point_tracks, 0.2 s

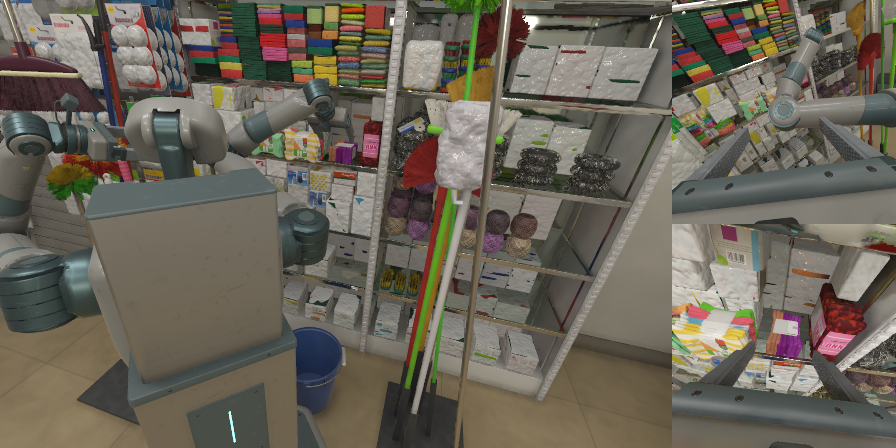R 0 -313 1172, 20 21 96, 96 17 -24, 106. L -456 -207 854, 66 -10 74, 68 51 -53, 128. Camera 1347, 4 -89 -46
0: (327.7, 119.1, 1.057)
1: (318.6, 134.3, 1.187)
2: (352.0, 138.1, 1.157)
10: (107.5, 140.4, 0.765)
11: (173.0, 155.7, 0.815)
12: (150.8, 134.1, 0.893)

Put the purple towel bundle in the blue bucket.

0: (329.2, 119.8, 1.068)
1: (320.0, 134.7, 1.198)
2: (353.2, 138.5, 1.168)
10: (107.6, 140.9, 0.765)
11: (173.1, 156.1, 0.816)
12: (150.9, 134.5, 0.894)
